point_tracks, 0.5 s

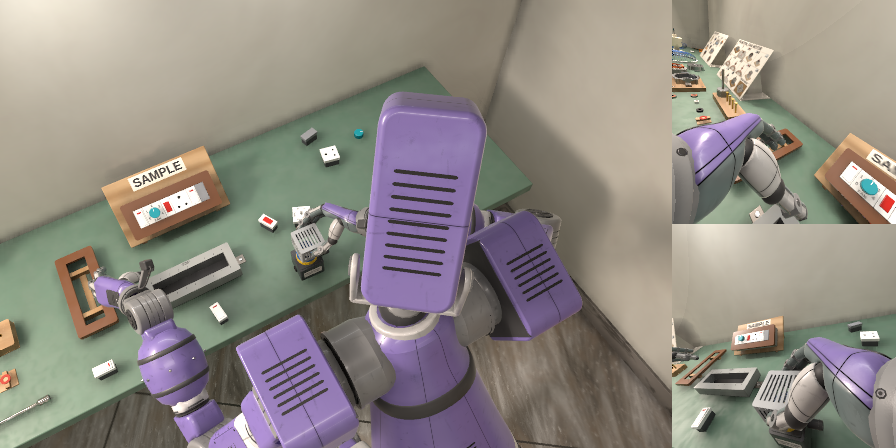R -60 35 1258, -68 64 36, -45 -76 48, 56, tips 15 11 125, 21 82 125, 4 83 125, -12 83 121. L -463 105 1215, -4 -27 96, 100 -8 2, 87, tips 15 5 125, 21 -98 126, 4 -98 126, -13 -99 122. Base. Camera 1210, -2 -53 -85
0: (345.0, 204.2, 1.215)
1: (316.0, 251.3, 1.240)
2: (301.7, 225.6, 1.277)
3: (0.015, 0.011, 0.125)
4: (0.021, 0.082, 0.125)
5: (0.004, 0.083, 0.125)
6: (-0.012, 0.083, 0.121)
10: (105.3, 292.1, 1.100)
11: (149.3, 268.6, 1.216)
12: (100.2, 272.6, 1.214)
13: (0.015, 0.005, 0.125)
14: (0.021, -0.098, 0.126)
15: (0.004, -0.098, 0.126)
16: (-0.013, -0.099, 0.122)
base: (0.000, 0.000, 0.000)

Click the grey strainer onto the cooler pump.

0: (342.0, 212.3, 1.237)
1: (311.9, 255.9, 1.266)
2: (300.6, 235.3, 1.295)
3: (0.015, 0.042, 0.119)
4: (0.021, 0.065, 0.123)
5: (0.004, 0.074, 0.123)
6: (-0.012, 0.079, 0.121)
10: (105.3, 292.1, 1.100)
11: (149.2, 268.6, 1.216)
12: (100.3, 272.5, 1.214)
13: (0.015, 0.004, 0.125)
16: (-0.013, -0.098, 0.122)
